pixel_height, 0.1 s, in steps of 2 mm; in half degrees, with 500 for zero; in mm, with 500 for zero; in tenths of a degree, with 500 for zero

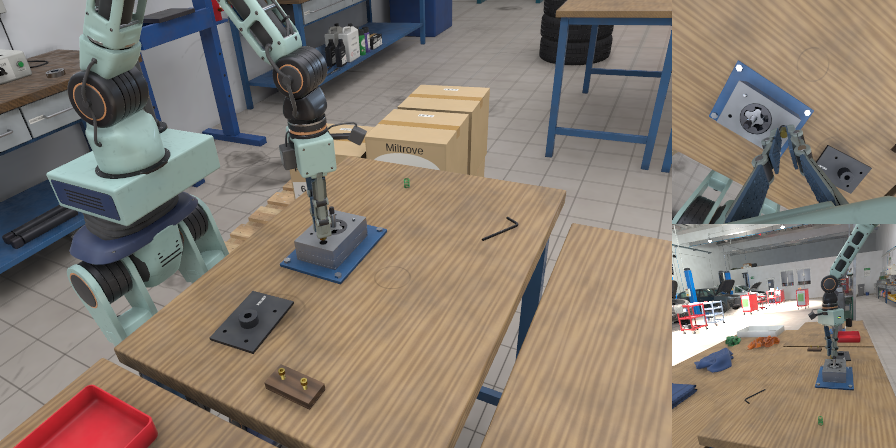R -82 503 812, -1 100 1, 29 1 -96, 13. Base. Camera 1477, -6 53 85, 99 11 0

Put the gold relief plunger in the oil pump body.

R320224486500500500495 B500500500
